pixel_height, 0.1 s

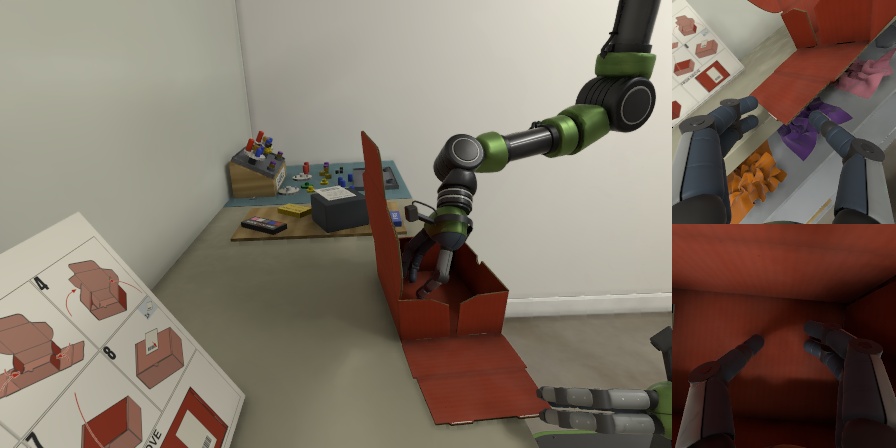R 123 375 677, -48 88 -6, -23 -6 97, 43, tips 0 -31 145, 12 30 146, -12 29 147. L 239 384 386, -87 25 42, 48 56 67, 56, tips 0 37 146, 12 -36 147, -12 -36 147. Base. Camera 399, -2 35 94, 100 6 0

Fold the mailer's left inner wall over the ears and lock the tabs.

R415286013498500499502t500500500i500500500m500505503 L528402016497508504500t500500500i500500500m500500500 B500500500
